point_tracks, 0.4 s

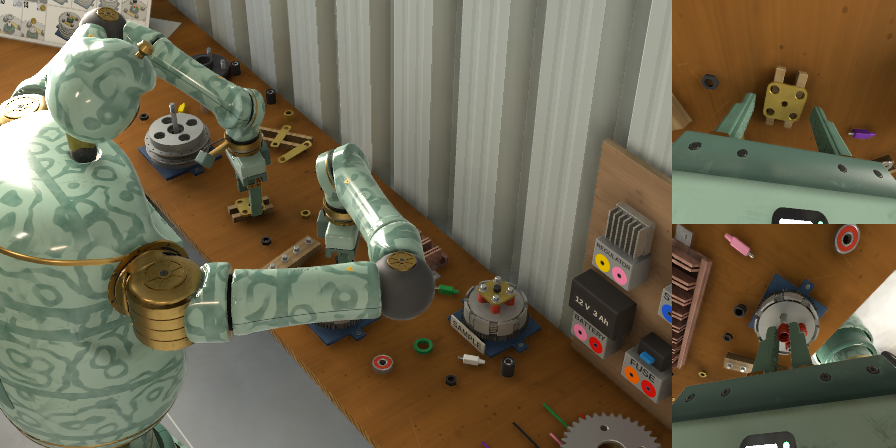R 19 75 1828, 3 76 65, -18 65 -74, 15. L -167 -52 2098, 3 75 66, -37 -60 71, 70. Base. Camera 1363, -4 -76 -65
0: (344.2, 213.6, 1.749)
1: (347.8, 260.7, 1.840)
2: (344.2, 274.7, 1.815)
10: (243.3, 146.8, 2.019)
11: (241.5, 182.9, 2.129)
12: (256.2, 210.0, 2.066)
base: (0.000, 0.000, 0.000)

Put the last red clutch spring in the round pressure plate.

0: (344.2, 224.5, 1.764)
1: (347.8, 271.7, 1.853)
2: (344.8, 283.4, 1.832)
10: (243.3, 153.8, 2.032)
11: (241.7, 189.8, 2.142)
12: (256.3, 216.6, 2.078)
